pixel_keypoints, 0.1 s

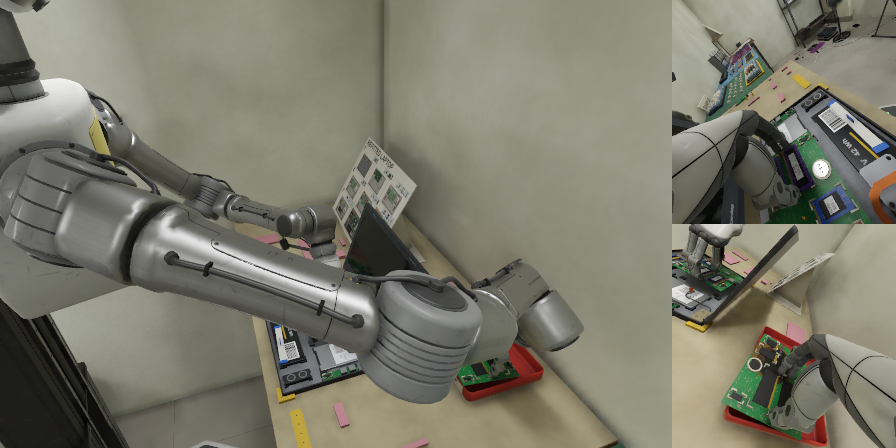R 309 273 835, 1 85 52, -10 -52 85, 52, tips 13 18 134, 26 85 135, 7 89 135, -11 47 61. L -20 221 995, 5 83 56, -30 -52 80, 58, tips 13 -15 134, 26 -89 136, 7 -91 136, -12 -46 60. Base. Camera 1602, -6 -85 -52

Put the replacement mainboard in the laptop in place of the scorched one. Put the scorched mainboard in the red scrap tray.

R662617531657697537647665521t502528493i499488498m500485496r500500500 L489585504489627498496653510t502471494i499513499m500516497r500500500 B500500500
